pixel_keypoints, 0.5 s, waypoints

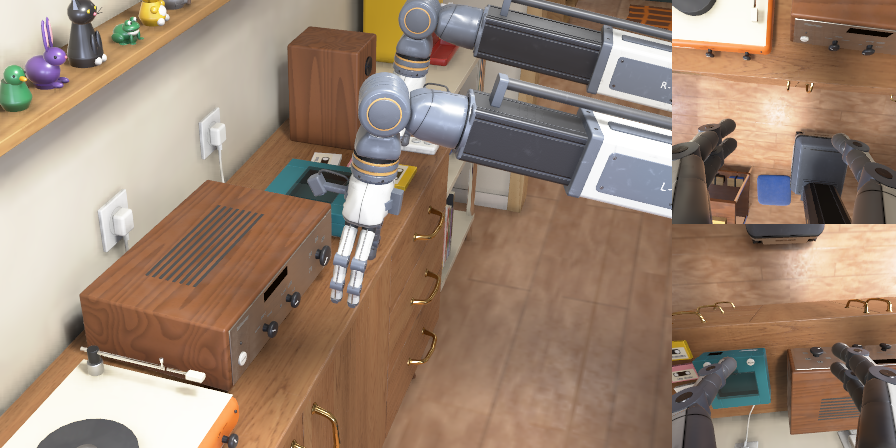R 104 -129 1683, -14 86 48, -33 42 -84, 104, tips 0 -62 146, 12 60 147, -12 60 147. L 30 64 1300, -12 86 49, 30 -44 85, 105, tips 0 62 146, 12 -60 147, -12 -60 147. Camera 1718, 0 -86 -50

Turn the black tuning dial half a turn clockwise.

R587336509559413496544427508t500514500i500479500m500479500 L548501555511575538501621558t500487500i500521500m500521500
